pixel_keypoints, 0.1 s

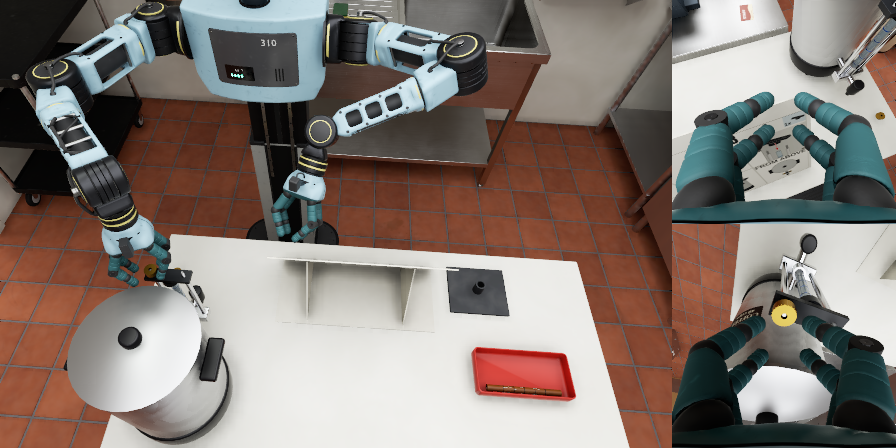R -369 90 858, 3 72 69, 95 -23 20, 33, tips 19 -24 131, 19 24 131, -19 24 131, -19 -24 131. L -94 18 942, -30 93 21, -92 -34 20, 17, tips 19 17 131, 19 -17 131, -19 -17 131, -19 17 131. Base. Camera 1984, 3 -57 -82

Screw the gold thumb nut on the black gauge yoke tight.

R286505498305578496327550512t500500500i500501500m500500500r500500500 L471431500447505500464516499t500500501i500500500m500500500r500500500 B500500500
